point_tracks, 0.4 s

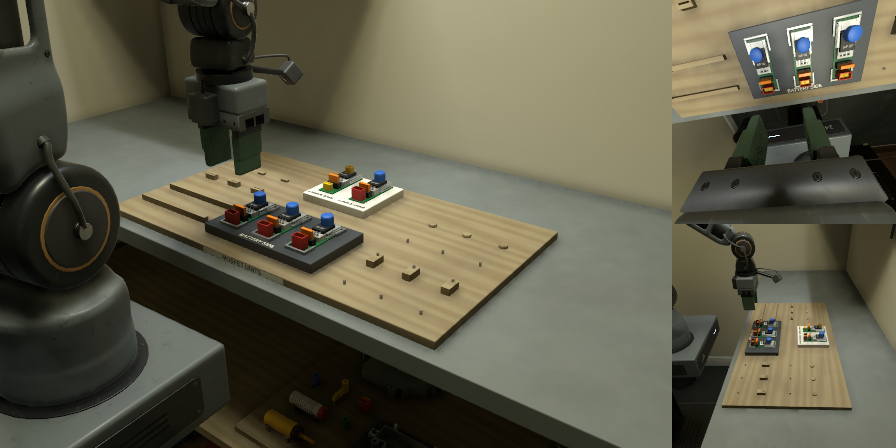R -134 -86 859, 2 90 44, 78 26 -57, 45. Base. Camera 426, -2 -90 -43
0: (222.6, 64.2, 0.806)
1: (214.8, 152.1, 0.877)
2: (249.1, 162.2, 0.840)
base: (0.000, 0.000, 0.000)

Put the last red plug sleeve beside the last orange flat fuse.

done
